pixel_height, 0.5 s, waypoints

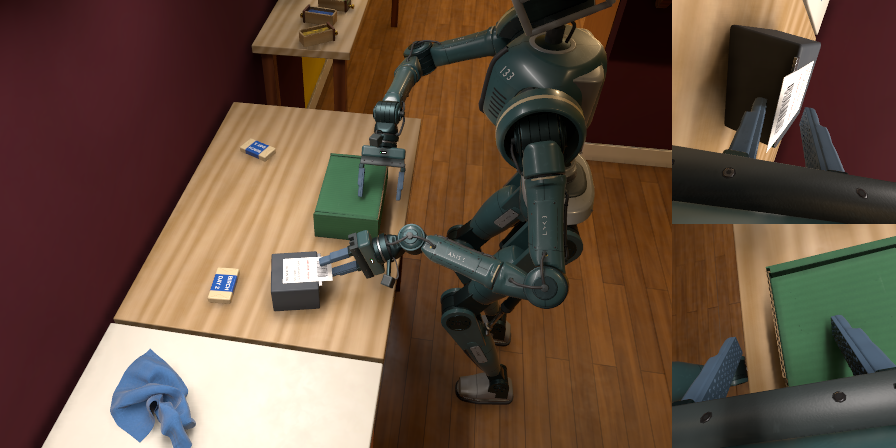R 89 1051 1192, -11 76 -64, -99 -1 16, 87. L -42 1066 955, -93 36 -6, -36 -93 -2, 34. Base. Camera 1147, -2 70 72, 100 2 0

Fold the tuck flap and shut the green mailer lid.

R378183121501502499462 L327266082500500500467 B500500500
